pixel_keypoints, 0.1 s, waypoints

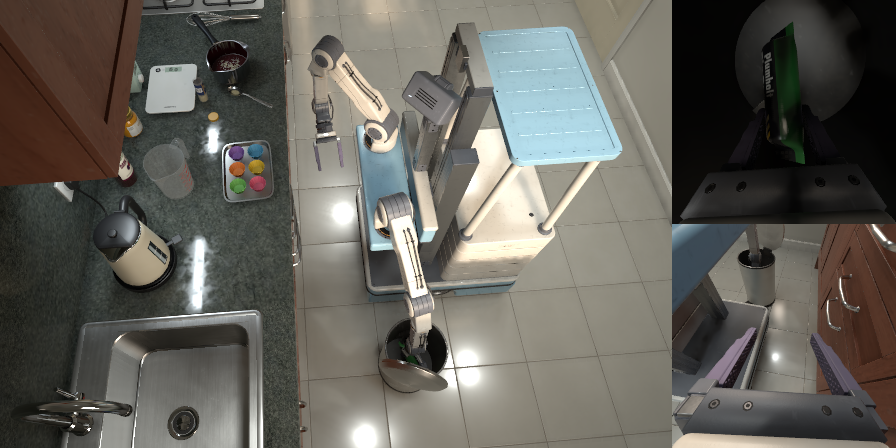R -21 -234 1932, 16 98 15, -98 17 -8, 80. L 316 557 2087, 1 35 94, -83 53 -18, 50. Camera 2225, 0 -45 -89

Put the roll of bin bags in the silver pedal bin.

R489369500506410500482416500 L574684506562697505578680506
